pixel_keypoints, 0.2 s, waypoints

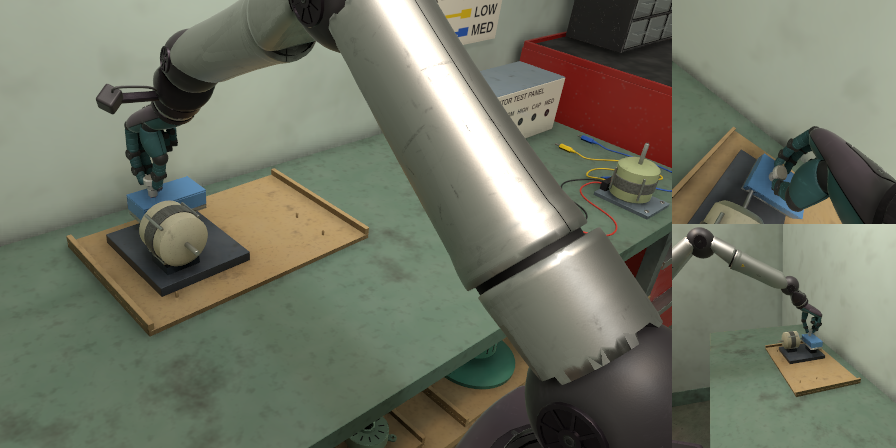R -275 -69 957, -7 85 52, -67 -43 61, 12, tips 15 31 124, 23 59 125, 6 57 124, -10 43 56, -22 42 51. Camera 585, 6 -85 -53

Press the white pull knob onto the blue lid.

R308312497318430501311422494t506533485i497482492m499487494r500499500l501499501
